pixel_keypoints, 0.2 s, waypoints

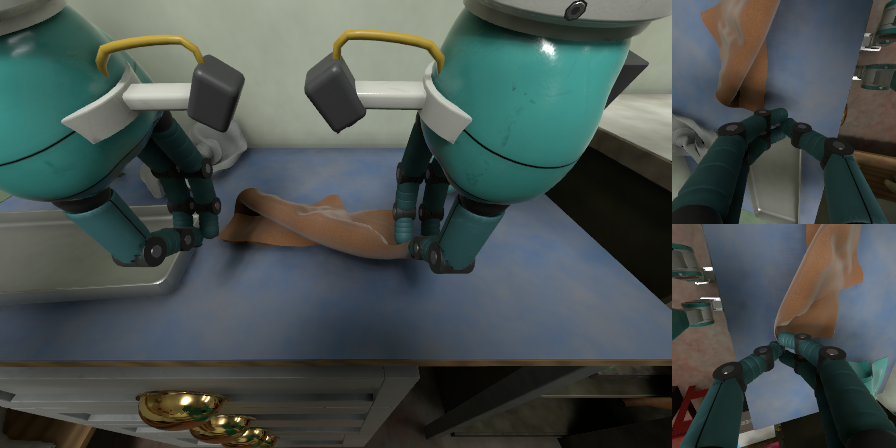R 70 8 202, 0 55 83, -1 -83 55, 0, tips 0 -9 146, 12 2 147, -12 1 147. L -125 5 207, 0 54 84, -1 84 -54, 0, tips 0 4 144, 12 -4 146, -12 -4 146. Base. Head 0 43. Camera 1050, 0 -73 -68

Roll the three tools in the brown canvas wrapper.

R663296502t500526485i500482490m500481490 L233284551355514516366479528t500511502i500490500m500490501
